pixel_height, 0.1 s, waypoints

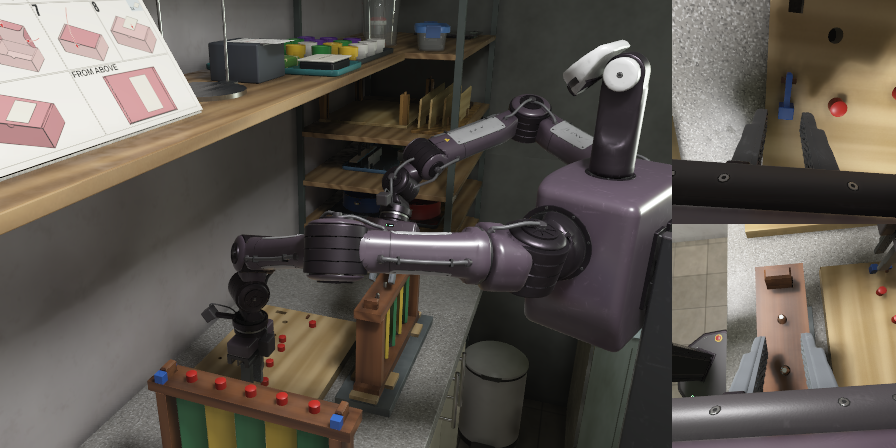R 96 579 1157, -21 79 -58, -94 1 35, 30. L -169 757 1041, -1 100 1, 35 0 93, 30. Base. Camera 828, 0 37 93, 100 0 0

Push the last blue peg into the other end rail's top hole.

R381276250 L253380072500501502500 B500500500
